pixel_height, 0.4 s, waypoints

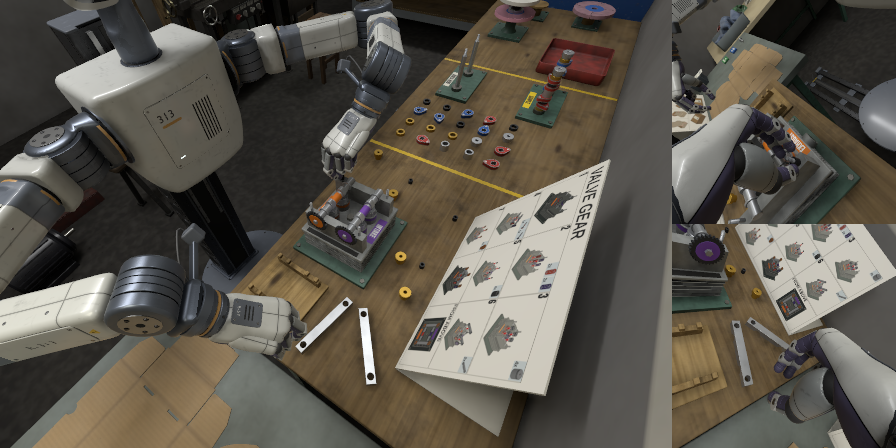R -129 521 170, -1 100 0, 100 1 5, 24, tips 15 28 124, 23 66 125, 6 67 125, -10 40 66, -21 39 60. L -18 503 526, -1 100 0, 78 0 63, 14, tips 15 -32 125, 24 -61 126, 6 -61 125, -10 -41 65, -22 -40 58. Camera 657, -5 80 60, 100 6 0

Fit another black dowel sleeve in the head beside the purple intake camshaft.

R275331136500500500501t500500500i500499500m500499500r500500500l500499500 L367151174500474500505t500502500i500497500m500497500r500500501l500501501
